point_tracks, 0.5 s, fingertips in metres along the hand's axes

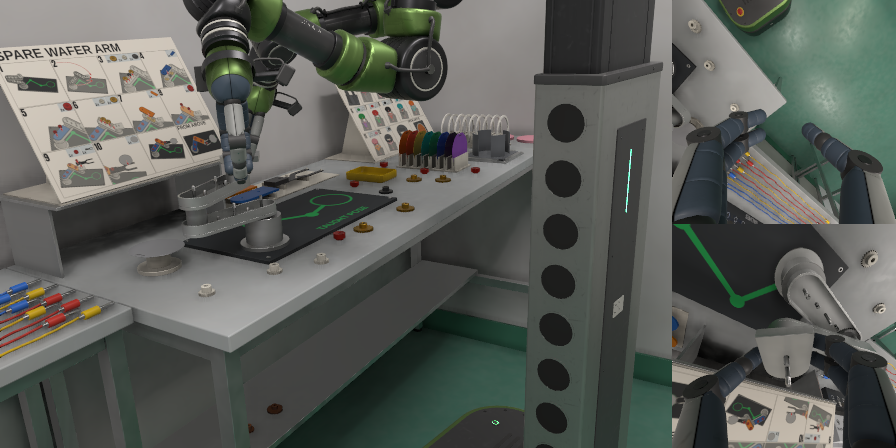R -179 -134 1217, -28 93 25, 9 29 -95, 46, tips 0 -30 145, 12 33 147, -12 33 147. L -128 -76 833, 6 95 30, 19 28 -94, 39, tips 0 28 145, 12 -27 147, -12 -27 147. Base. Camera 403, -6 -95 -30
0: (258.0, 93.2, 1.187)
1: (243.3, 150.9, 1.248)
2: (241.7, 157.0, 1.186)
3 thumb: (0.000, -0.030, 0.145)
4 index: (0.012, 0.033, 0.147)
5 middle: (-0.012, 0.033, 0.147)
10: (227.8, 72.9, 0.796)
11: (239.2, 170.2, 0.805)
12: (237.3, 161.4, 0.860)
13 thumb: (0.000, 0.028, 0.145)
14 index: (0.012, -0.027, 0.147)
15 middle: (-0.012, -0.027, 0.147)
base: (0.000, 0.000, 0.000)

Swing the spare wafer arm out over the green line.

0: (238.2, 91.2, 1.244)
1: (220.3, 149.1, 1.277)
2: (231.3, 152.2, 1.236)
3 thumb: (0.000, -0.008, 0.138)
4 index: (0.012, 0.009, 0.140)
5 middle: (-0.012, 0.010, 0.141)
10: (228.0, 72.7, 0.797)
11: (239.3, 170.0, 0.805)
12: (237.4, 161.2, 0.861)
13 thumb: (0.000, 0.029, 0.145)
14 index: (0.012, -0.028, 0.147)
15 middle: (-0.012, -0.028, 0.147)
